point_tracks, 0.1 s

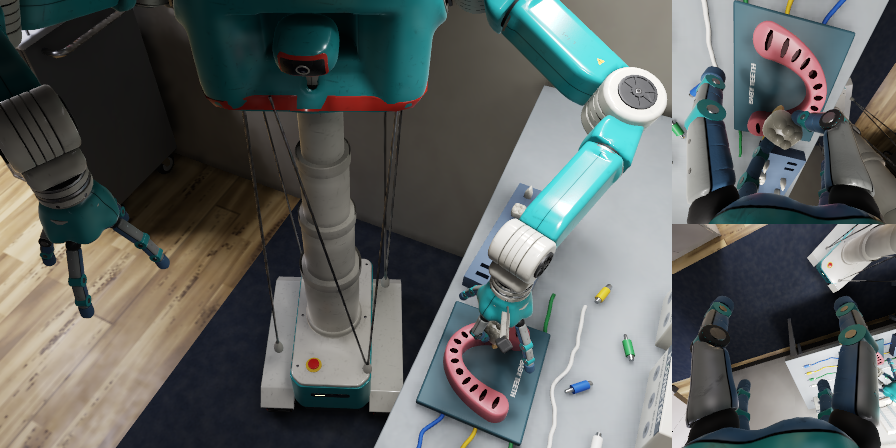R -289 45 740, 3 65 76, 100 2 -6, 126, tips 0 -73 123, 72 0 123, 0 72 123, -72 0 123. L 262 175 972, 4 65 76, -85 42 -31, 29, tips 0 20 122, 79 0 120, 0 -22 122, -79 0 120. Base. Camera 988, -3 -65 -76
0: (67.9, 193.2, 0.648)
1: (47.7, 257.4, 0.744)
2: (161.3, 260.1, 0.735)
3: (0.000, -0.073, 0.123)
4: (0.072, 0.000, 0.123)
5: (0.000, 0.072, 0.123)
6: (-0.072, 0.000, 0.123)
10: (507.8, 288.1, 0.881)
11: (482.7, 336.2, 0.965)
12: (505.4, 322.2, 0.980)
13: (0.000, 0.020, 0.122)
14: (0.079, 0.000, 0.120)
15: (0.000, -0.022, 0.122)
16: (-0.079, 0.000, 0.120)
base: (0.000, 0.000, 0.000)

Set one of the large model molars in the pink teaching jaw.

0: (67.8, 193.0, 0.648)
1: (47.7, 257.2, 0.744)
2: (161.2, 260.0, 0.735)
10: (508.3, 315.4, 0.851)
11: (488.0, 362.7, 0.935)
12: (500.3, 348.6, 0.950)
13: (0.000, 0.010, 0.118)
14: (0.076, 0.000, 0.122)
15: (0.000, -0.007, 0.116)
16: (-0.078, 0.000, 0.120)
base: (0.000, 0.000, -0.001)
